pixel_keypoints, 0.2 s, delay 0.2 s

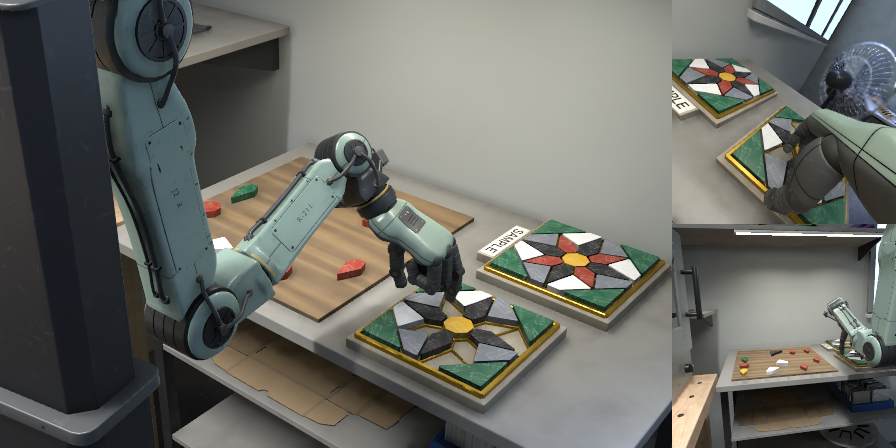R 146 100 1438, 7 80 60, 88 23 -42, 44, tips 19 13 149, 19 99 150, 8 52 89, -13 48 79. Base. Camera 821, 1 -88 -47

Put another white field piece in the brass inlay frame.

R564464503544548501584560504t500500500i500500500m500500500r500500500 B500500500
